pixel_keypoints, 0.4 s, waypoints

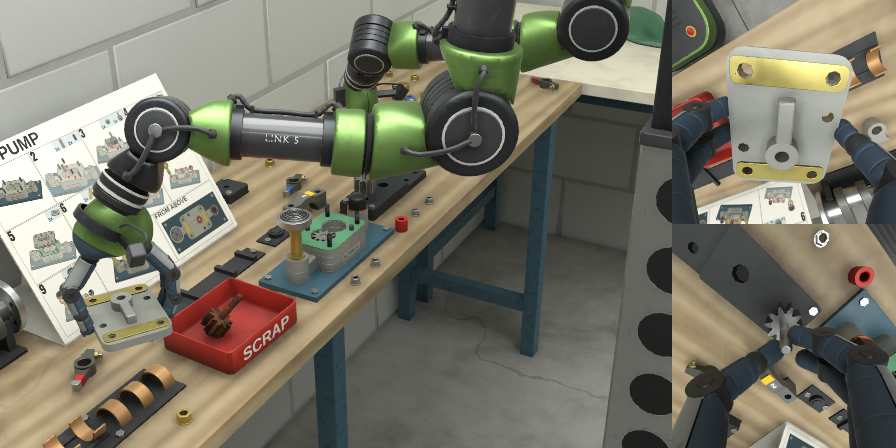R 45 -120 1665, 3 88 47, 29 44 -85, 5, tips 0 -8 145, 12 11 145, -12 16 146. L -253 107 1127, 3 89 46, -89 23 -39, 79, tips 0 48 145, 12 -48 147, -12 -47 147. Base. Camera 1578, -3 -88 -47

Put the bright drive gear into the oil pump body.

R523301499522393498525399501t500506497i500493498m500500500 L277498500257643502324616497t500486499i500511500m500513500 B500500500
